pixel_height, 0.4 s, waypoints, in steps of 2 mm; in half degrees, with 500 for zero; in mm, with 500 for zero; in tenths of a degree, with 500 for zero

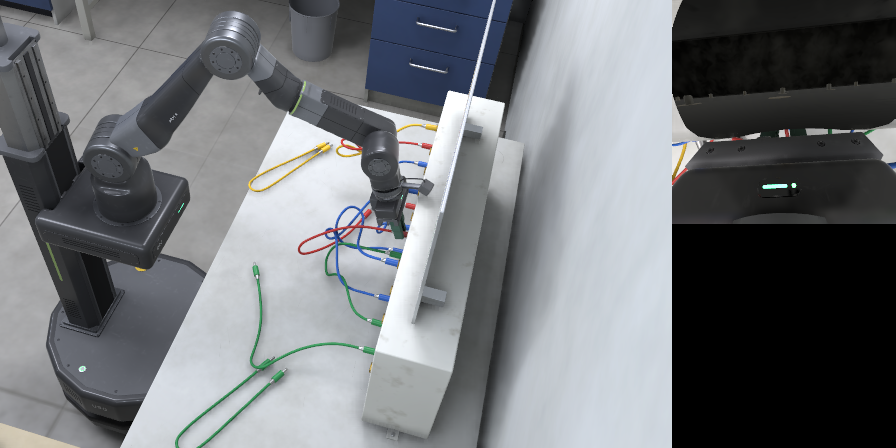R 221 1246 1047, 30 95 -8, -27 0 -96, 12. Base. Camera 2190, 5 76 65, 100 -6 0

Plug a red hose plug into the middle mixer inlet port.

R398229472500500501518 B500500500
